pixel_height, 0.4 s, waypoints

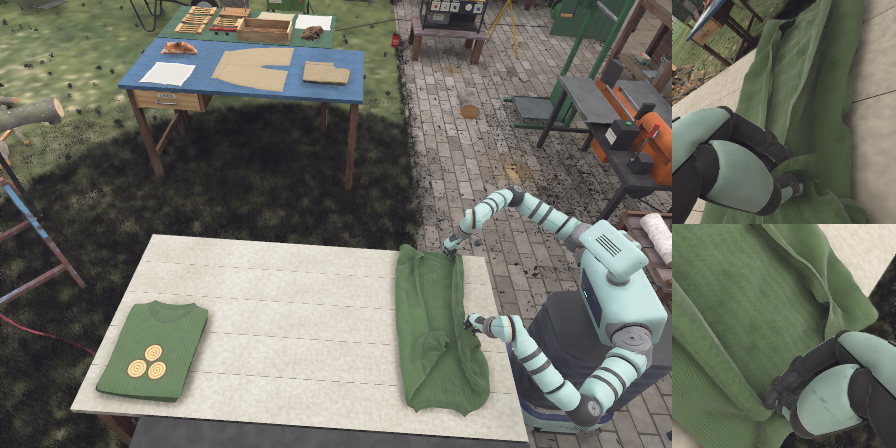R 538 1316 1087, 36 93 -1, -93 36 5, 0, tips 11 47 98, 18 41 103, 7 51 107. L 524 1285 720, 0 100 0, 59 0 -81, 0, tips 13 -38 103, 19 -48 105, 4 -44 104. Base. Camera 1372, 3 73 68, 100 -4 0

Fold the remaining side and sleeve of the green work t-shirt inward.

R456252062500500506500t507522483i498482488m497484491 L481329087500507499500t505466477i496528484m500512493 B500500500
